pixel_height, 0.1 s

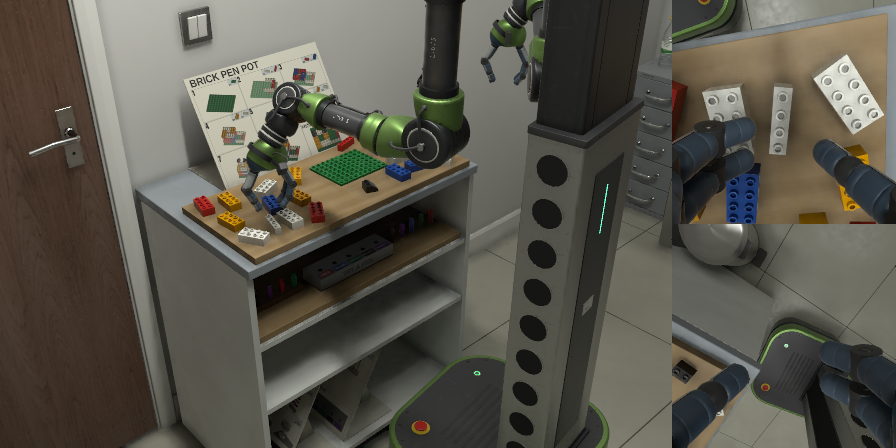R 418 725 1935, 0 100 0, 98 0 -20, 46, tips 0 -32 145, 12 31 147, -12 31 147. L -176 841 1508, -2 100 -1, -90 -2 -43, 37, tips 0 28 146, 12 -27 147, -12 -27 147. Base. Camera 930, -2 51 86, 100 3 0

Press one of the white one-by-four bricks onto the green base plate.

R504076205500500500501t500500500i500501500m500501500 L266213062493500516501t500500500i500500500m500500500 B500500500
